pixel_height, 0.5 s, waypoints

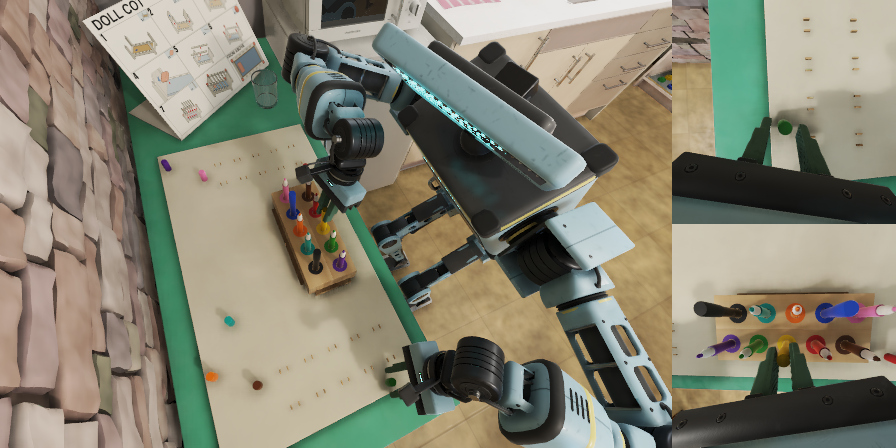R 32 588 356, -20 97 -15, -59 0 81, 15. L 185 682 23, -38 92 -6, -15 0 99, 33. Base. Camera 719, 8 87 49, 100 -10 0

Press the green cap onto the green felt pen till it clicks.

R324212130501500500518 L393381036499500500467 B500500500
